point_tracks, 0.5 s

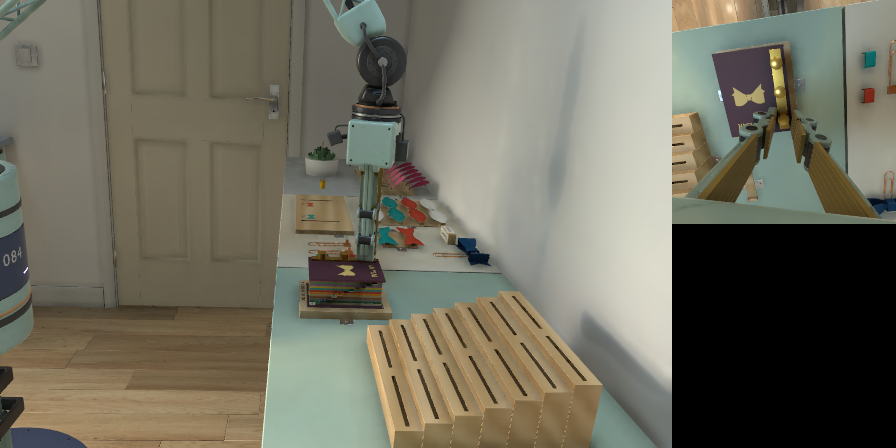R 59 41 1101, -5 95 30, 21 -28 94, 25. Base. Camera 466, 6 -95 -30
0: (370.5, 183.0, 1.066)
1: (364.0, 248.1, 1.080)
2: (367.7, 240.7, 1.122)
base: (0.000, 0.000, 0.000)

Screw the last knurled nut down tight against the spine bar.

0: (370.4, 183.1, 1.066)
1: (365.0, 246.1, 1.092)
2: (366.7, 242.8, 1.111)
